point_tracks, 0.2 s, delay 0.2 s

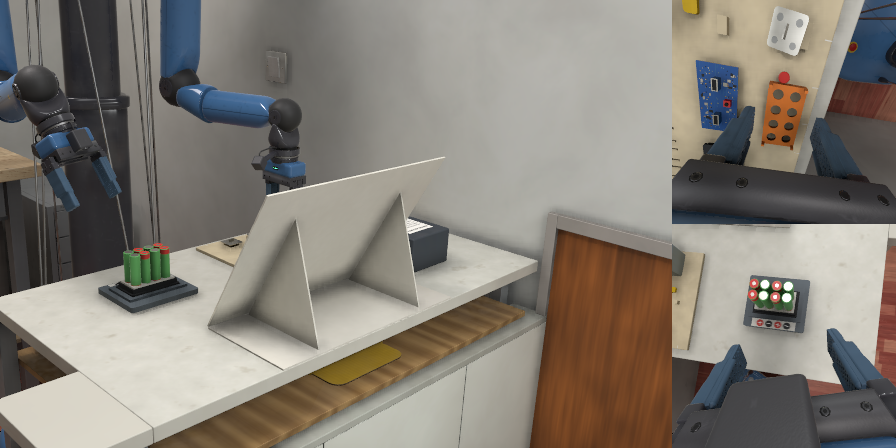R -442 -51 1373, 45 89 3, -46 26 -85, 94. L -120 -27 1729, -3 95 31, -70 -24 67, 64. Base. Camera 562, 4 -95 -31
0: (61.1, 135.9, 1.370)
1: (113.9, 188.2, 1.421)
2: (67.5, 202.5, 1.325)
10: (283.3, 160.1, 1.692)
11: (270.8, 207.2, 1.757)
12: (294.8, 215.7, 1.701)
base: (0.000, 0.000, 0.000)

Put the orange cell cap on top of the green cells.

0: (61.1, 135.7, 1.370)
1: (113.8, 188.0, 1.421)
2: (67.5, 202.3, 1.325)
10: (285.0, 162.4, 1.697)
11: (273.1, 209.5, 1.759)
12: (294.8, 217.5, 1.708)
